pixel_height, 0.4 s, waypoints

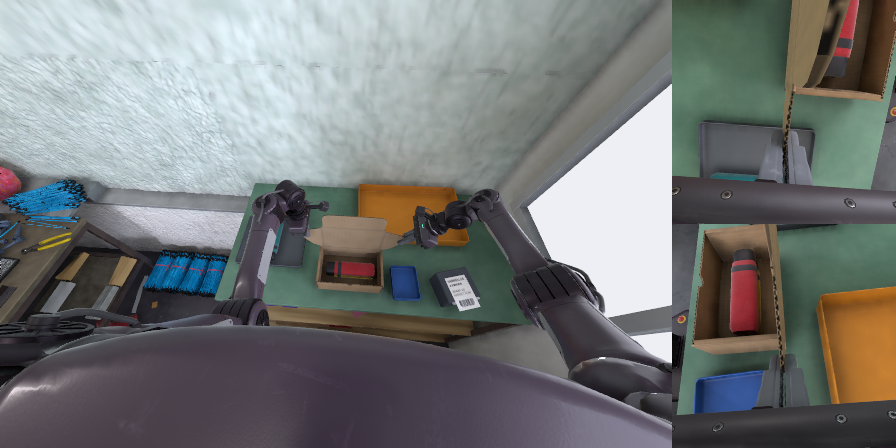R 230 714 386, -58 81 4, 7 0 100, 2. L -103 702 411, 12 99 -1, -8 0 -100, 3. Base. Head 6 57. Camera 875, 0 84 54, 100 0 0

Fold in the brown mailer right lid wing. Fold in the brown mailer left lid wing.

R400241160501512500498 L306233172500488500498 B500500500 E500500
